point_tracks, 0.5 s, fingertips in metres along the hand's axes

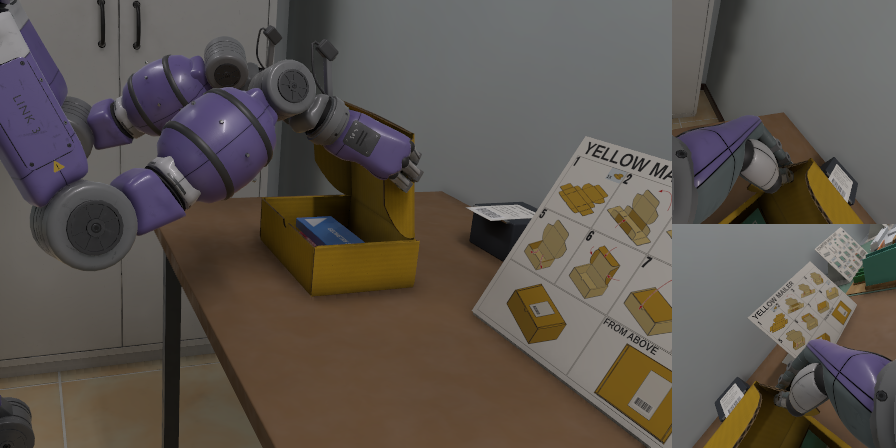R 98 -85 1006, 41 25 88, 77 43 -48, 0, tips 15 39 124, 21 50 124, 5 54 126, -12 55 122. L 4 -164 1221, 81 58 -4, -13 10 -99, 0, tips 15 -38 124, 21 -50 125, 5 -53 124, -12 -54 122. Base. Camera 1172, 8 -95 -31
0: (374.0, 132.7, 0.900)
1: (398.4, 160.4, 1.010)
2: (409.9, 165.9, 1.001)
3 thumb: (0.015, 0.039, 0.124)
4 index: (0.021, 0.050, 0.124)
5 middle: (0.005, 0.054, 0.126)
6 ring: (-0.012, 0.055, 0.122)
10: (281.0, 88.1, 1.227)
11: (336.4, 128.0, 1.212)
12: (337.8, 128.3, 1.231)
13 thumb: (0.015, -0.038, 0.124)
14 index: (0.021, -0.050, 0.125)
15 middle: (0.005, -0.053, 0.124)
16 ring: (-0.012, -0.054, 0.122)
base: (0.000, 0.000, 0.000)

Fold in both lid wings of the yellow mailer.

0: (332.9, 155.0, 0.922)
1: (382.5, 169.1, 1.018)
2: (391.5, 176.1, 1.006)
3 thumb: (0.021, 0.078, 0.101)
4 index: (0.019, 0.033, 0.115)
5 middle: (0.005, 0.039, 0.118)
6 ring: (-0.011, 0.044, 0.118)
10: (262.6, 112.0, 1.193)
11: (328.9, 138.7, 1.197)
12: (327.7, 139.7, 1.217)
13 thumb: (0.021, -0.077, 0.101)
14 index: (0.018, -0.028, 0.113)
15 middle: (0.005, -0.042, 0.119)
16 ring: (-0.011, -0.046, 0.118)
